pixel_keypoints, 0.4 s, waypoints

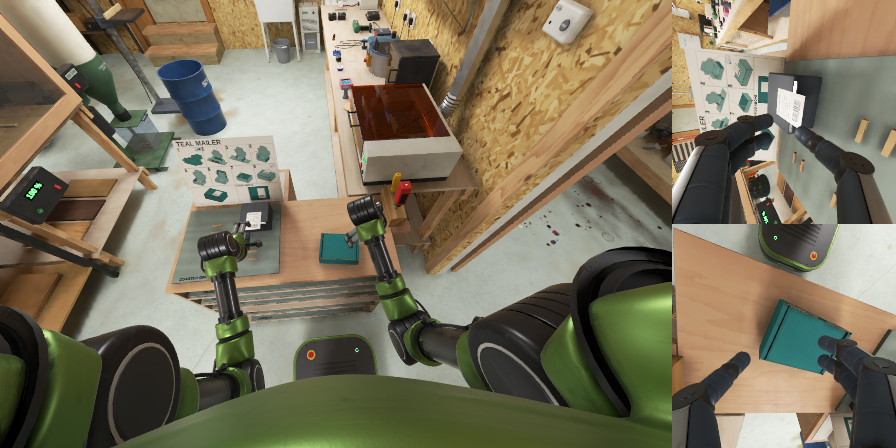R 91 56 836, -21 51 83, -87 30 -40, 74, tips 0 -46 145, 12 45 147, -12 45 146. L -336 27 839, -8 -44 90, 4 90 44, 24, tips 0 21 146, 12 -20 146, -12 -20 147. Base. Camera 1761, 0 -53 -85

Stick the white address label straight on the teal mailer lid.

R534496499534514502512528497t500500500i500500500m500500500 L410548603416518570414509569t500500500i500500500m500500499
